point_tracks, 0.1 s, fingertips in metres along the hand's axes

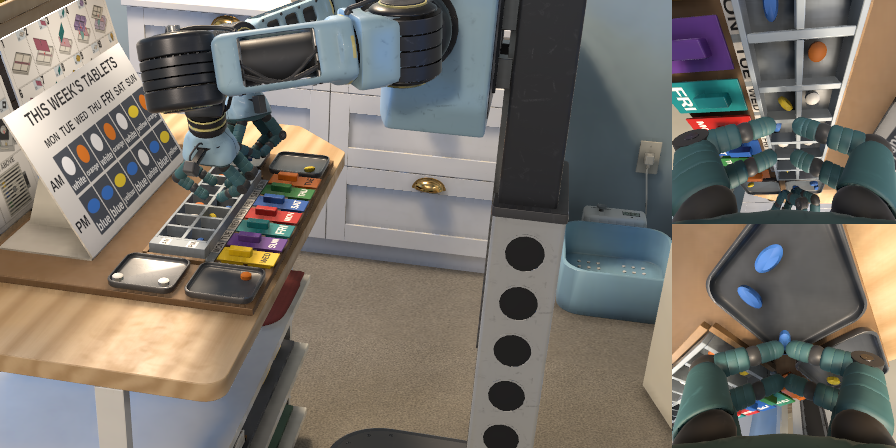R -147 -113 1800, 14 96 23, 75 -26 60, 1, tips 19 -8 110, 19 10 110, -19 7 108, -19 -7 109. L -192 -44 1602, 3 77 63, -96 -14 23, 13, tips 19 15 109, 19 -15 109, -19 -14 109, -19 14 109. Base. Camera 1492, 3 -90 -43
0: (243.7, 96.2, 1.772)
1: (249.8, 162.6, 1.794)
2: (259.0, 160.1, 1.806)
3 thumb: (0.019, -0.008, 0.110)
4 index: (0.019, 0.010, 0.110)
5 middle: (-0.019, 0.007, 0.108)
6 ring: (-0.019, -0.007, 0.109)
10: (208.3, 134.5, 1.526)
11: (207.3, 194.4, 1.606)
12: (226.4, 197.2, 1.598)
13 thumb: (0.019, 0.015, 0.109)
14 index: (0.019, -0.015, 0.109)
15 middle: (-0.019, -0.014, 0.109)
16 ring: (-0.019, 0.014, 0.109)
base: (0.000, 0.000, 0.000)

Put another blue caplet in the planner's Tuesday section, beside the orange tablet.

0: (255.2, 89.1, 1.746)
1: (260.3, 156.8, 1.766)
2: (269.7, 154.6, 1.777)
3 thumb: (0.019, -0.005, 0.108)
4 index: (0.019, 0.006, 0.108)
6 ring: (-0.019, -0.007, 0.108)
10: (195.1, 144.4, 1.488)
11: (206.2, 204.1, 1.570)
12: (220.6, 210.3, 1.551)
